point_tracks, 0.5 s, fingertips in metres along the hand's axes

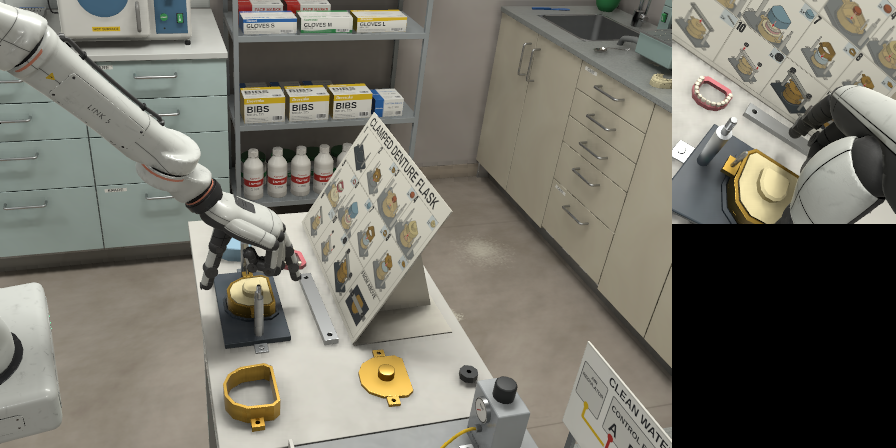R -154 97 1268, -5 86 51, 97 -8 22, 100, tips 21 -16 175, 21 148 176, 9 62 105, -14 57 94, -31 55 84. Base. Camera 824, 6 -85 -52
0: (250.7, 219.9, 1.207)
1: (218.5, 279.0, 1.255)
2: (283.6, 273.0, 1.282)
3 thumb: (0.021, -0.016, 0.175)
4 index: (0.021, 0.148, 0.176)
5 middle: (0.009, 0.062, 0.105)
6 ring: (-0.014, 0.057, 0.094)
7 little: (-0.031, 0.055, 0.084)
base: (0.000, 0.000, 0.000)

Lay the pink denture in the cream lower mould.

0: (242.1, 202.9, 1.216)
1: (219.4, 258.6, 1.276)
2: (266.9, 260.2, 1.280)
3 thumb: (0.021, 0.006, 0.176)
4 index: (0.021, 0.123, 0.178)
7 little: (-0.030, 0.055, 0.084)
